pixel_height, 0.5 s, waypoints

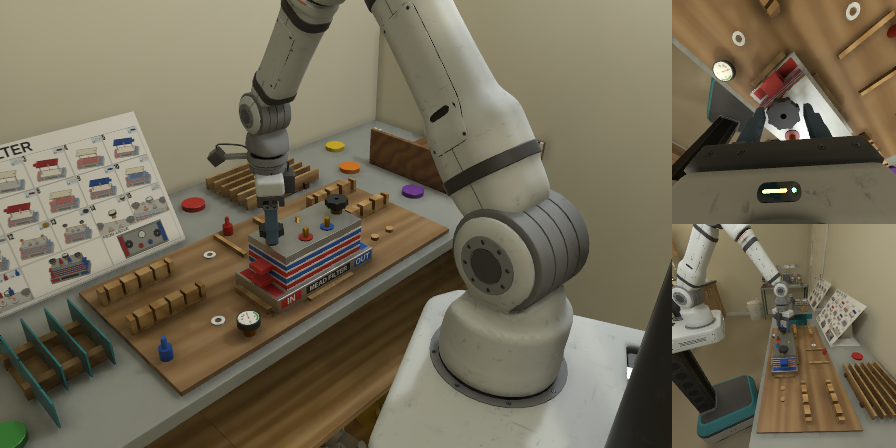R -112 550 923, 0 100 0, -15 0 99, 55. Base. Camera 703, 1 50 86, 100 -1 0

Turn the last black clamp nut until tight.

R271227152500374500500 B500500500
